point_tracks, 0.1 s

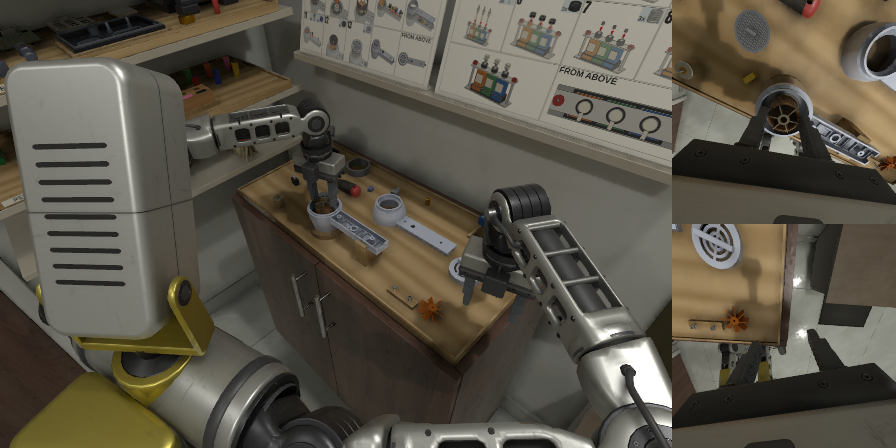R 257 135 646, 9 74 67, 85 29 -44, 63. L -29 -63 927, 9 74 67, 85 29 -43, 44. Base. Camera 683, -9 -74 -67
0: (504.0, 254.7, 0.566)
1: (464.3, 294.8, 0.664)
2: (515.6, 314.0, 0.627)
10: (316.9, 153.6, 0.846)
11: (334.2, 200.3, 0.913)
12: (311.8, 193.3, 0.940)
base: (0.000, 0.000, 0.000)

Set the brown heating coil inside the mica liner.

0: (504.0, 254.8, 0.566)
1: (464.3, 294.8, 0.664)
2: (515.6, 314.1, 0.627)
10: (317.9, 160.5, 0.859)
11: (333.3, 205.6, 0.927)
12: (314.2, 199.5, 0.951)
